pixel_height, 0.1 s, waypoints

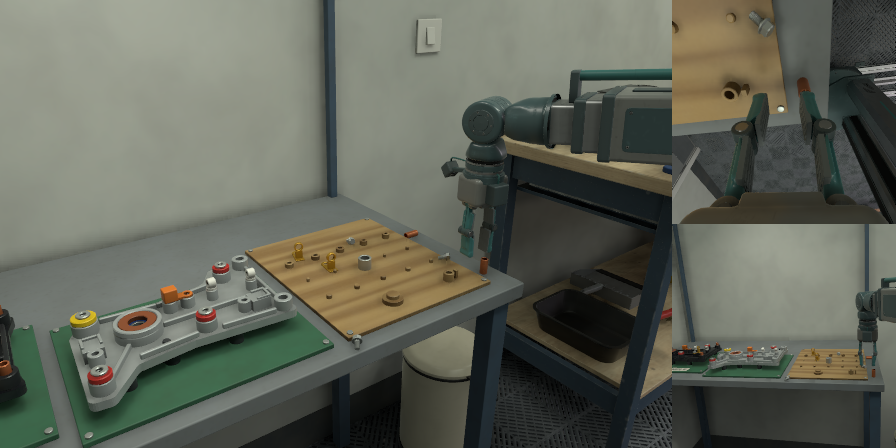R 248 410 876, -1 100 0, 88 1 47, 30. Base. Camera 464, -1 38 92, 100 1 0

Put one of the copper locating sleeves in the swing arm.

R485243052500500499500 B500500500
